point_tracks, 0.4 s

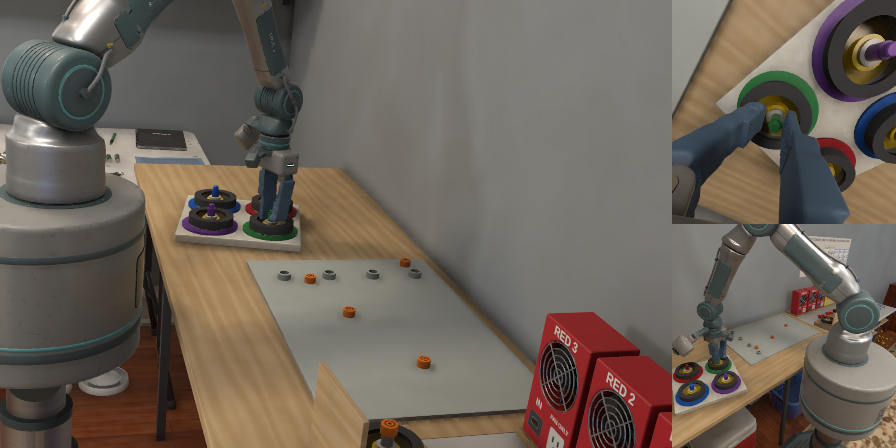R -144 -22 1863, -11 94 34, -63 -33 70, 24. Base. Camera 676, 11 -94 -33
0: (272.3, 158.3, 1.822)
1: (273.6, 215.8, 1.847)
2: (261.6, 209.2, 1.878)
base: (0.000, 0.000, 0.000)

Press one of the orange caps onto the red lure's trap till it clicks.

0: (273.4, 147.6, 1.814)
1: (274.7, 205.5, 1.839)
2: (262.6, 199.0, 1.870)
